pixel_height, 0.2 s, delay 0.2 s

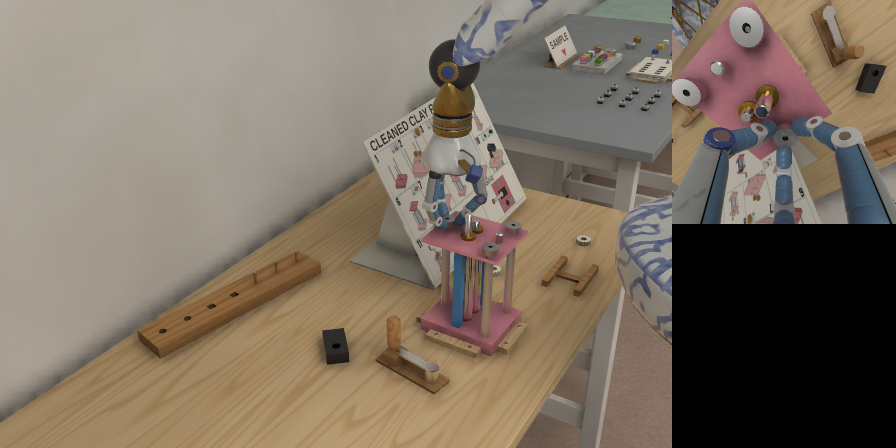R 155 586 1067, -1 100 -1, -96 -1 27, 23, tips 0 -18 146, 17 8 146, -18 11 146. Base. Camera 785, -2 48 87, 100 5 0

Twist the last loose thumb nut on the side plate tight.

R448216198501396500501t500499500i500500500m501500500 B500500500
